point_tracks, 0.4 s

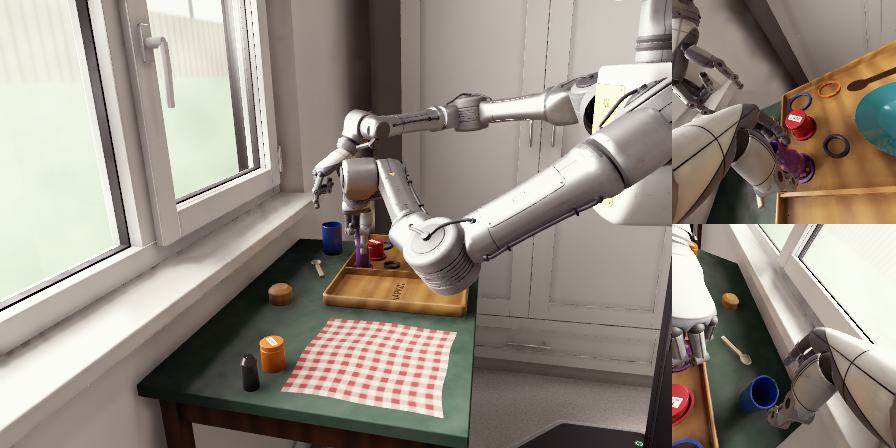R -12 -63 1395, 5 96 29, -91 16 -38, 48, tips 11 7 134, 16 95 136, 7 47 80, -11 44 71. L 68 56 1262, 5 95 29, 7 29 -95, 45, tips 14 -20 134, 26 -81 135, 7 -81 135, -11 -44 70. Base. Camera 1242, -5 -96 -29
0: (328.4, 158.3, 1.360)
1: (341.6, 198.8, 1.407)
2: (319.5, 202.3, 1.382)
3: (0.011, 0.007, 0.134)
4: (0.016, 0.095, 0.136)
5: (0.007, 0.047, 0.080)
6: (-0.011, 0.044, 0.071)
10: (360.0, 199.3, 1.227)
11: (363.4, 249.1, 1.231)
12: (360.2, 240.7, 1.293)
13: (0.014, -0.020, 0.134)
14: (0.026, -0.081, 0.135)
15: (0.007, -0.081, 0.135)
16: (-0.011, -0.044, 0.070)
base: (0.000, 0.000, 0.000)

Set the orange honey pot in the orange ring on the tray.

0: (328.4, 158.2, 1.360)
1: (341.7, 198.7, 1.407)
2: (319.6, 202.2, 1.382)
3: (0.011, 0.006, 0.134)
5: (0.007, 0.047, 0.079)
6: (-0.011, 0.043, 0.071)
10: (354.8, 172.9, 1.183)
11: (359.8, 225.3, 1.181)
12: (353.8, 216.8, 1.254)
13: (0.013, -0.014, 0.134)
14: (0.026, -0.087, 0.135)
15: (0.007, -0.087, 0.135)
16: (-0.011, -0.043, 0.071)
